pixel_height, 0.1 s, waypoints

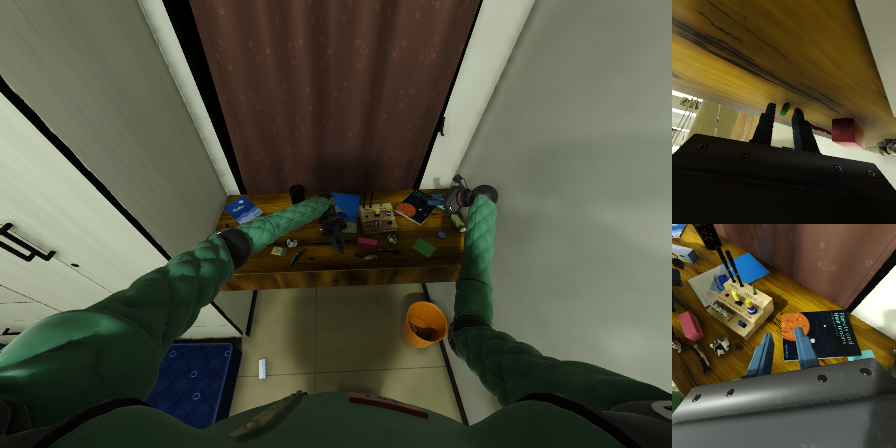R 420 728 763, -55 61 58, 61 -18 77, 29. L 15 893 629, 30 74 -60, 89 0 45, 24. Base. Camera 911, 0 76 65, 100 0 0

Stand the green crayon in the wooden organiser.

R432199183500500500501 L339247014500499499501 B500500500
